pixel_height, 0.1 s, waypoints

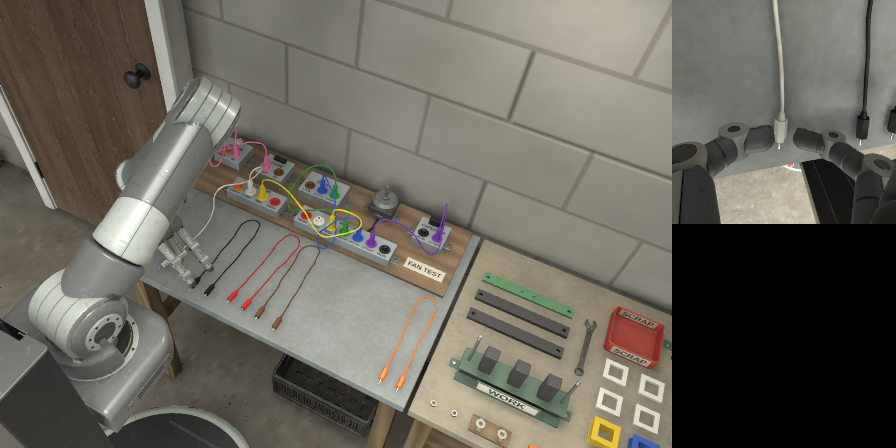R -361 1259 917, 8 99 -7, 78 -11 -62, 17, tips 0 -21 158, 30 125 157, 0 19 160, -30 124 157. Base. Camera 1289, 5 77 64, 100 -6 0

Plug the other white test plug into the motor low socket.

R168257019500500500501t500500500i500501499m500501500r500500500 B500500500
